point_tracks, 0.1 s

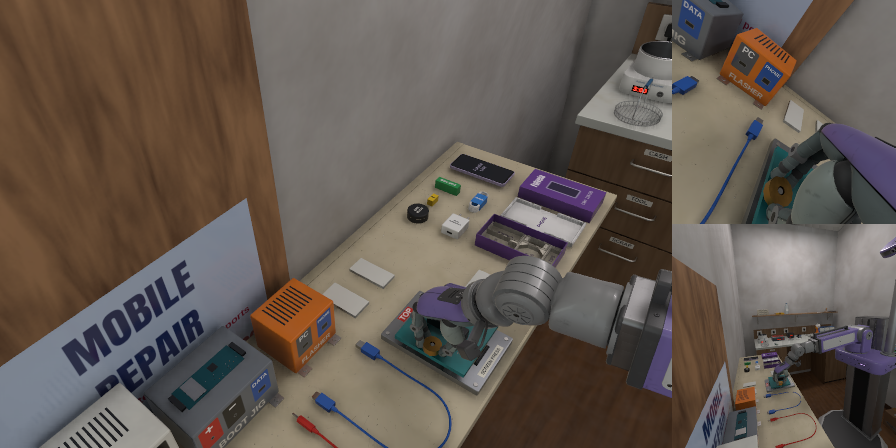R 153 189 809, 4 76 65, -68 -46 58, 20, tips 12 31 121, 25 65 123, 7 65 122, -8 29 64, -17 31 56. Base. Camera 1618, -5 -76 -65
0: (439.2, 291.8, 0.731)
1: (442.4, 350.7, 0.797)
2: (422.5, 335.8, 0.820)
3: (0.012, 0.031, 0.121)
4: (0.025, 0.065, 0.123)
5: (0.007, 0.065, 0.122)
6: (-0.008, 0.029, 0.064)
7: (-0.017, 0.031, 0.056)
base: (0.000, 0.000, 0.000)

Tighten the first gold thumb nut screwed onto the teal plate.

0: (439.5, 292.0, 0.730)
1: (438.4, 347.9, 0.801)
2: (426.8, 337.8, 0.816)
3: (0.023, 0.064, 0.104)
4: (0.021, 0.047, 0.117)
5: (0.006, 0.046, 0.113)
6: (-0.008, 0.029, 0.063)
7: (-0.016, 0.031, 0.057)
